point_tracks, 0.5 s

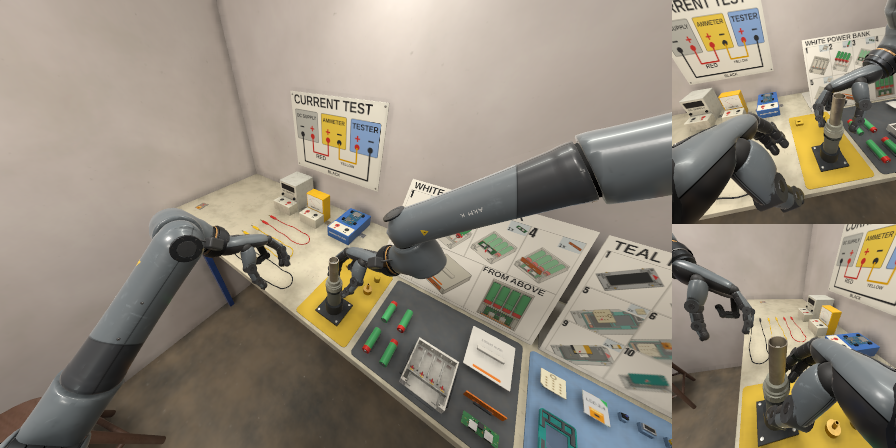R 9 144 555, -50 78 37, -37 -58 73, 47, tips 17 15 124, 27 80 125, 6 78 125, -13 40 67. L -152 115 541, 41 84 37, -46 53 -71, 60, tips 17 -8 124, 27 -85 125, 6 -85 125, -13 -40 66. Base. Head 3 38. Camera 573, 0 -79 -61
0: (365.6, 245.0, 0.511)
1: (344.2, 291.9, 0.531)
2: (333.8, 271.2, 0.579)
3: (0.017, 0.015, 0.124)
4: (0.027, 0.080, 0.125)
5: (0.006, 0.078, 0.125)
6: (-0.013, 0.040, 0.067)
10: (244.8, 229.8, 0.497)
11: (260.9, 282.7, 0.513)
12: (282.6, 260.0, 0.570)
13: (0.017, -0.008, 0.124)
14: (0.027, -0.085, 0.125)
15: (0.006, -0.085, 0.125)
16: (-0.013, -0.040, 0.066)
base: (0.000, 0.000, 0.000)
head: (0.055, 0.662)

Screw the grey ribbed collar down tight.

0: (363.8, 237.5, 0.531)
1: (342.9, 282.9, 0.551)
2: (333.1, 263.8, 0.599)
4: (0.026, 0.077, 0.125)
10: (244.6, 229.8, 0.497)
11: (260.7, 282.7, 0.513)
12: (282.4, 260.1, 0.569)
16: (-0.013, -0.040, 0.067)
